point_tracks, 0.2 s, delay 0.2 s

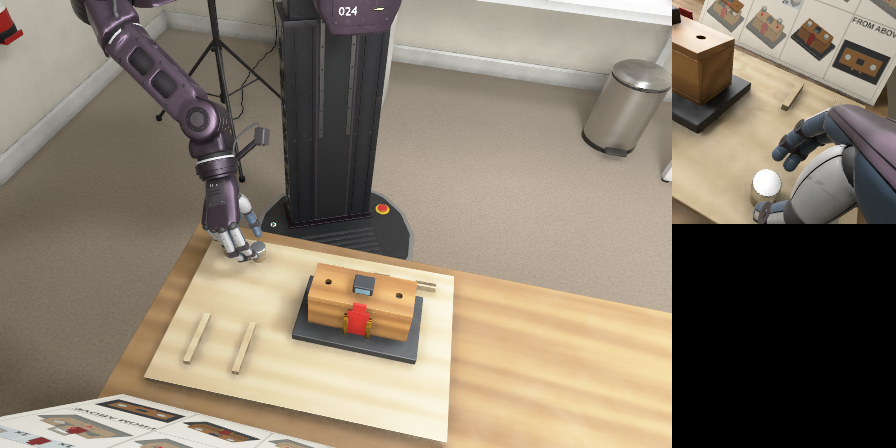R -133 30 789, 38 67 63, -14 72 -68, 35, tips 12 15 105, 20 63 105, 6 63 105, -8 34 56, -17 33 50. Camera 649, 4 -69 -73
0: (211.5, 187.8, 0.713)
1: (256.3, 229.1, 0.808)
2: (247.5, 254.7, 0.770)
3: (0.012, 0.015, 0.105)
4: (0.020, 0.063, 0.105)
5: (0.006, 0.063, 0.105)
6: (-0.008, 0.034, 0.056)
7: (-0.017, 0.033, 0.050)

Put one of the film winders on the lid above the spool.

0: (216.8, 193.8, 0.722)
1: (259.7, 237.0, 0.812)
2: (253.0, 256.6, 0.783)
3: (0.013, 0.022, 0.105)
4: (0.020, 0.056, 0.105)
5: (0.006, 0.056, 0.105)
6: (-0.008, 0.034, 0.055)
